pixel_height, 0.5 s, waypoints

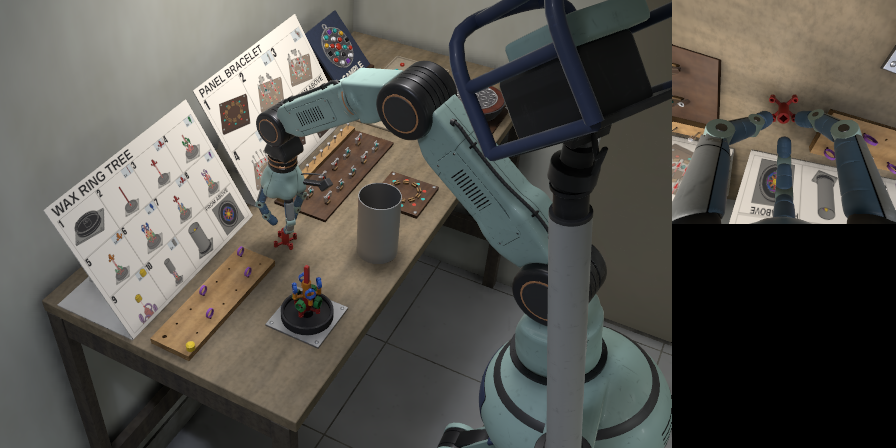R -100 1123 1317, -1 100 1, -67 0 -74, 30, tips 0 -23 147, 20 12 147, -20 12 147. Base. Camera 1186, 1 65 76, 100 -1 0

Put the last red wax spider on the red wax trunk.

R284228039500500500481t500511500i491495500m508495500
